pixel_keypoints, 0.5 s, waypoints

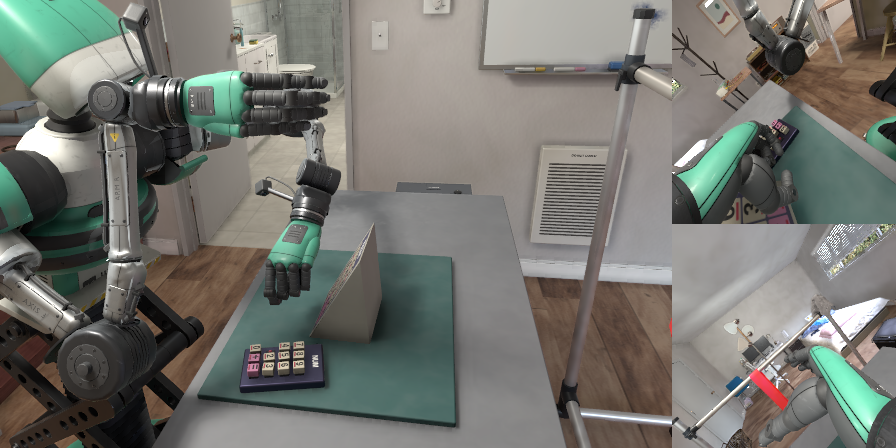R -53 -173 678, 85 -14 52, 53 20 -82, 96, tips 15 -12 123, 21 106 124, 4 106 125, -13 107 122, -28 104 102. L -87 131 908, -2 94 33, 37 -30 88, 13, tips 18 -27 107, 17 -67 108, 6 -43 74, -10 -41 65, -22 -40 58. Camera 575, -4 -90 -43

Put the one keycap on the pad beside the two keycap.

R368299500439299500481298500 L465464655474543652457550665t500500500i500500500m500500500r500500501l501502501
